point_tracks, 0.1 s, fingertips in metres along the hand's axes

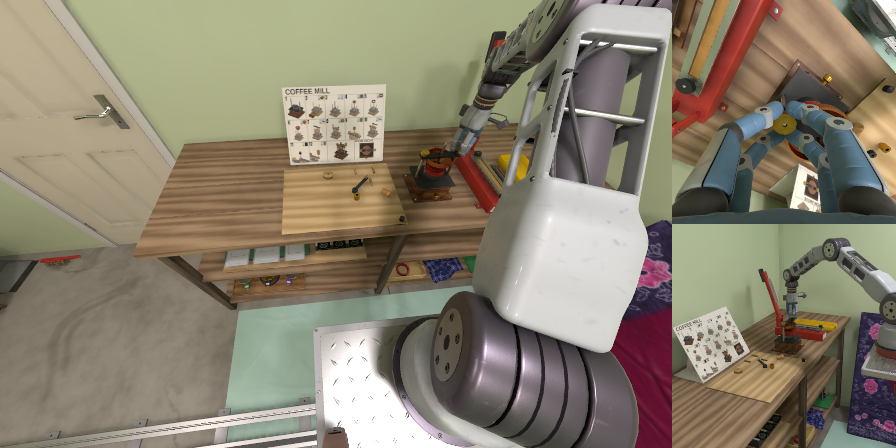R 437 -265 789, 0 59 80, -72 55 -41, 2, tips 19 -8 147, 18 10 147, -18 9 148, -18 -7 147. Base. Head -6 54. Camera 672, 0 -58 -81
0: (476.6, 114.2, 0.692)
1: (460.7, 146.4, 0.793)
2: (457.6, 149.0, 0.784)
3 thumb: (0.019, -0.008, 0.147)
4 index: (0.018, 0.010, 0.147)
5 middle: (-0.018, 0.009, 0.148)
6 ring: (-0.018, -0.007, 0.147)
base: (0.000, 0.000, 0.000)
head: (-0.101, 0.949)

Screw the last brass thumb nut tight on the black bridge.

0: (476.3, 114.5, 0.693)
1: (461.6, 147.5, 0.791)
2: (456.5, 148.3, 0.788)
3 thumb: (0.019, 0.005, 0.141)
4 index: (0.018, -0.009, 0.138)
5 middle: (-0.018, -0.010, 0.139)
6 ring: (-0.018, 0.010, 0.138)
head: (-0.102, 0.948)
